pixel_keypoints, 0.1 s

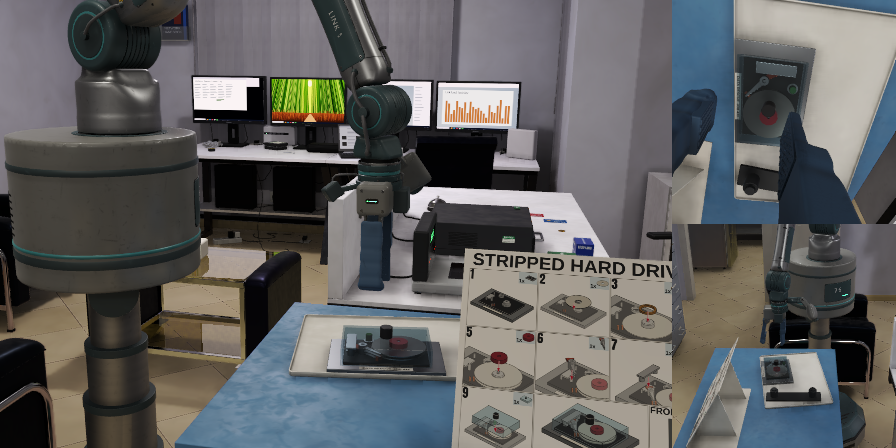R 66 76 1085, 1 97 22, 23 -22 95, 60. Base. Camera 450, 1 -98 -22

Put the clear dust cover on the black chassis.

R538422498532547498541527498 B500500500
